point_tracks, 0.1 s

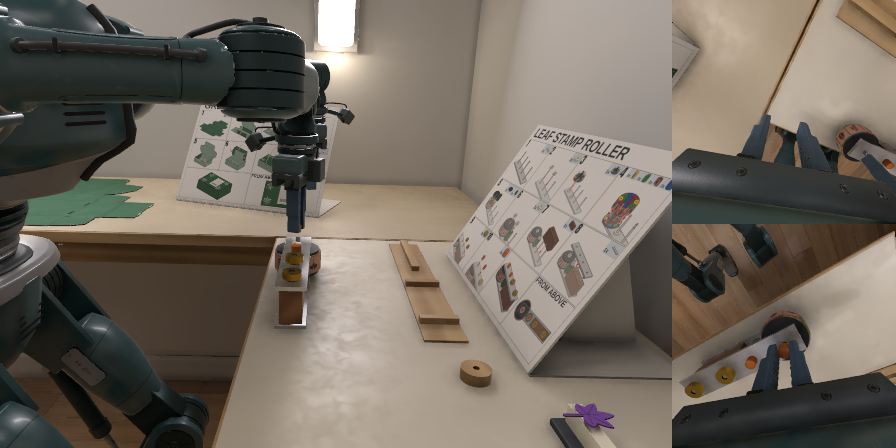R -68 -1 826, -3 96 27, 24 -26 94, 15. L -56 -88 1000, -3 96 27, 25 27 -93, 36. Base. Camera 328, 3 -96 -28
0: (295.9, 152.2, 0.793)
1: (291.9, 225.2, 0.810)
2: (298.4, 220.0, 0.843)
10: (308.7, 121.5, 0.967)
11: (310.7, 183.2, 0.974)
12: (305.3, 178.1, 1.026)
base: (0.000, 0.000, 0.000)

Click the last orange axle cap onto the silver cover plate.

0: (297.2, 154.2, 0.794)
1: (294.6, 225.9, 0.817)
2: (298.3, 222.9, 0.836)
